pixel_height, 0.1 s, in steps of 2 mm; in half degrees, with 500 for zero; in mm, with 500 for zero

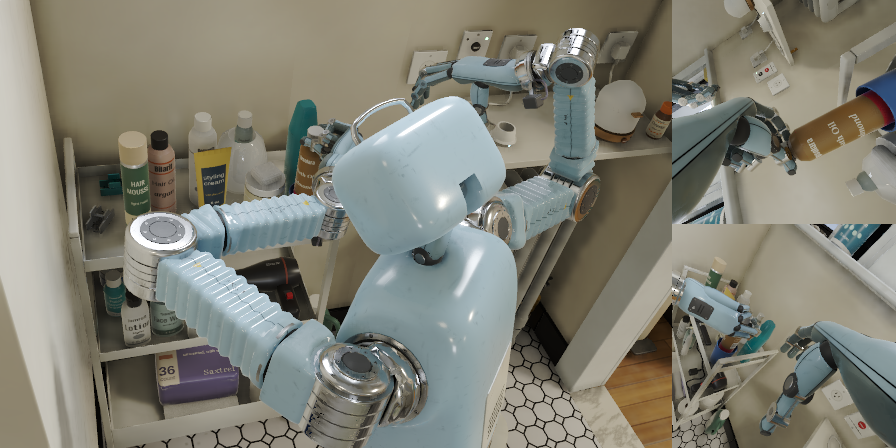R 300 689 1028, 0 100 0, -81 0 59, 108, tips 16 23 126, 25 155 127, 7 155 127, -11 156 122, -28 156 103. L 73 781 1043, -72 16 67, -68 3 -74, 27, tips 15 -66 127, 26 -109 127, 7 -109 128, -10 -65 58, -22 -63 51. Camera 1749, 10 69 72, 99 -14 0

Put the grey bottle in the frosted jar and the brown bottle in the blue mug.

R449115530m500500500r500500500 L314150468500500500485t501490498i499507499m500507498r500500500l501501500
